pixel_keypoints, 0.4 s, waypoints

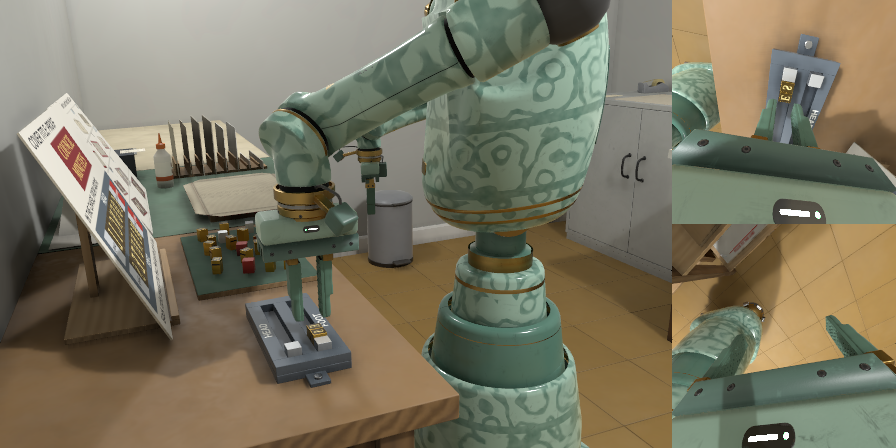R 95 -54 1649, 5 96 28, 4 -29 96, 110. L -30 100 727, 4 95 31, -96 12 -25, 22. Base. Camera 1181, -5 -95 -29

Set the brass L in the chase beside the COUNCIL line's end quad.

R532404500 L448438614440567619470569595 B500500500
